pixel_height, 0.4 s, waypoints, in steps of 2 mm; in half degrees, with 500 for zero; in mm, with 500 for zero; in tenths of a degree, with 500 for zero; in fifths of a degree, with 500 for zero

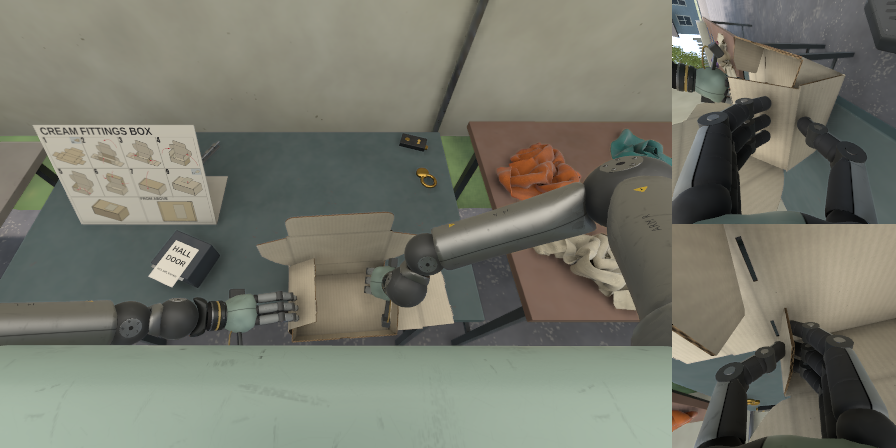R 121 765 263, -5 93 36, -99 -8 8, 0, tips 0 -6 140, 23 12 148, 0 9 146, -23 6 144. L -115 714 174, 82 54 20, -55 84 -3, 31, tips 0 25 145, 23 -23 146, 0 -23 147, -23 -23 146. Base. Head 0 60. Camera 1613, 0 87 50, 100 0 0

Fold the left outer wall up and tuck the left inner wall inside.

R380281421499500500501t500513494i500485493m500488495r500492497 L290310446495502547499t500499500i500501500m500501499r500500500 B500500500
